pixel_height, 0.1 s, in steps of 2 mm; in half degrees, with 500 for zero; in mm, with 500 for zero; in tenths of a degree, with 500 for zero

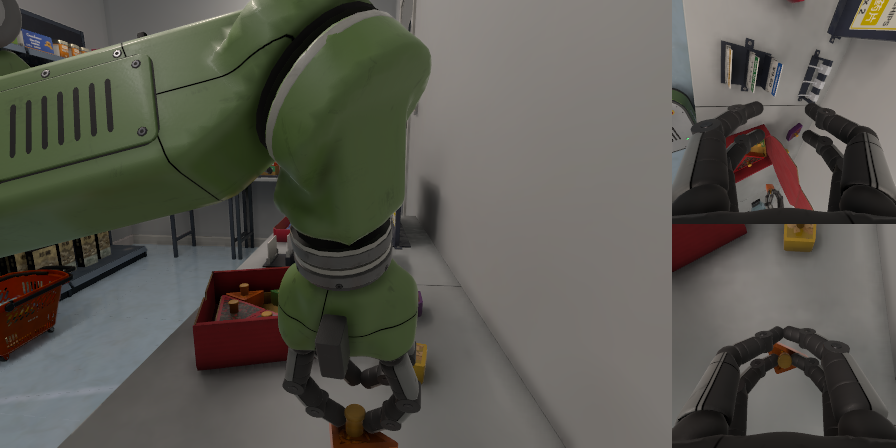R 20 211 269, 10 93 36, 97 -1 -23, 0, tips 18 -7 146, 18 6 146, -18 14 147, -18 -13 146. L -147 55 940, 52 85 -10, 85 -50 17, 46, tips 18 31 146, 18 -31 146, -18 -31 146, -18 31 146. Base. Camera 1083, 0 23 97, 100 -1 0

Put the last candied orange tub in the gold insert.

R329349441501500501500t500503499i500497498m500495498r500505498 L277161514t500500500i500501500m500501500r500499500 B500500500
